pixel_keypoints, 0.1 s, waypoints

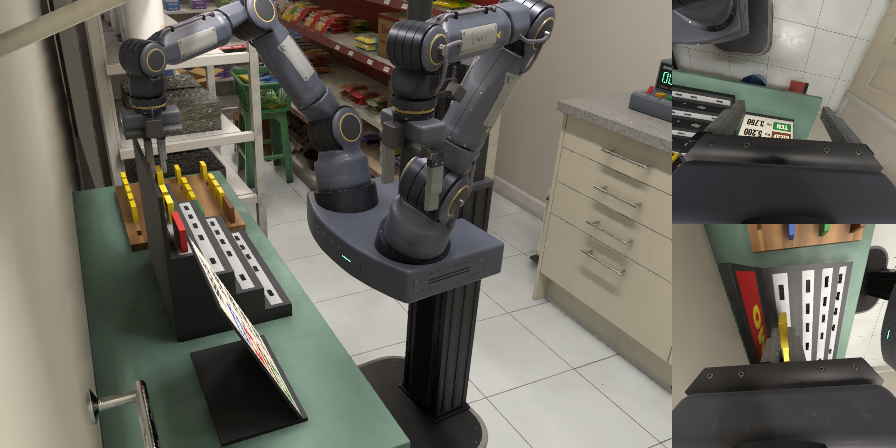R -369 -117 1281, 0 89 45, 92 -17 35, 11. L 116 -57 991, 0 89 45, 49 39 -78, 110. Base. Camera 724, 0 -89 -45

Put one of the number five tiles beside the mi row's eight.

R316341505319425507328422504 L575337500596468500549426500 B500500500
